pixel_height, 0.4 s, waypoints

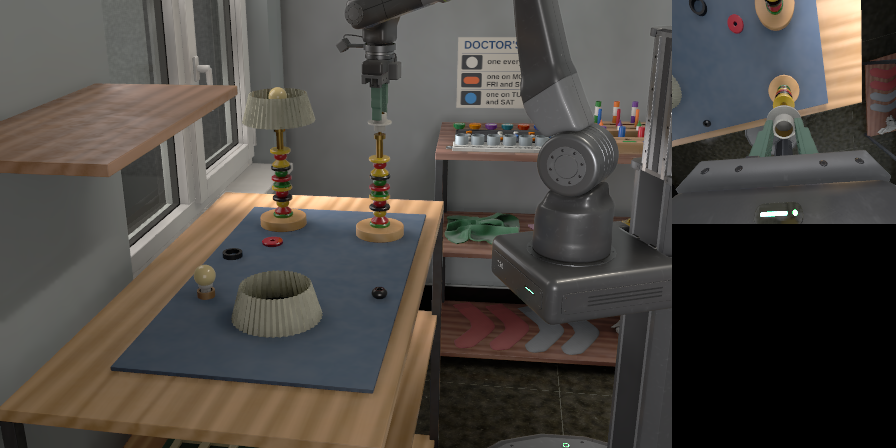R 87 404 1815, -1 100 0, 36 0 93, 29. Base. Camera 699, -1 34 94, 100 2 0

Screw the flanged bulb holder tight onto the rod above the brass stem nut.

R379112294500500500514 B500500500
